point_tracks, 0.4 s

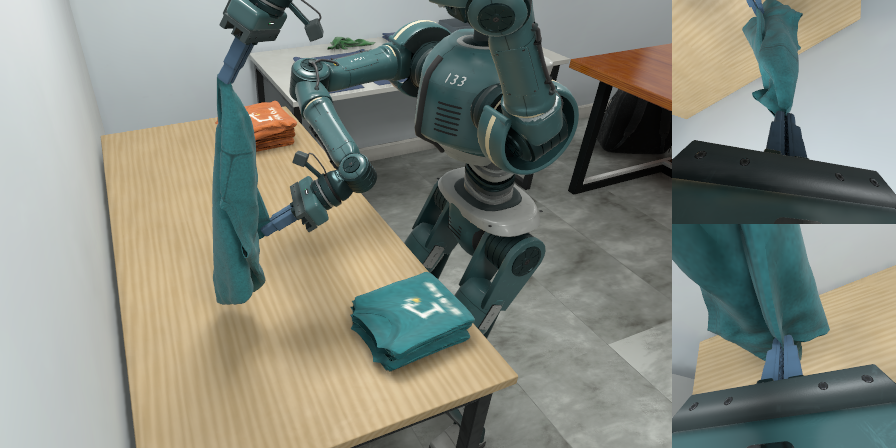R -135 7 1049, -85 50 16, -18 -57 80, 3. L -172 -239 845, -52 72 46, -30 34 -89, 2. Base. Camera 1619, 0 -82 -57
0: (318.0, 195.7, 1.029)
1: (267.4, 230.0, 1.040)
2: (266.5, 223.4, 1.058)
10: (261.6, 4.8, 0.790)
11: (223.9, 74.0, 0.835)
12: (230.6, 72.7, 0.855)
base: (0.000, 0.000, 0.000)

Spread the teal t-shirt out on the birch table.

0: (318.1, 195.8, 1.029)
1: (267.3, 229.7, 1.040)
2: (266.5, 223.6, 1.058)
10: (261.7, 4.6, 0.790)
11: (224.3, 73.8, 0.835)
12: (230.3, 72.6, 0.853)
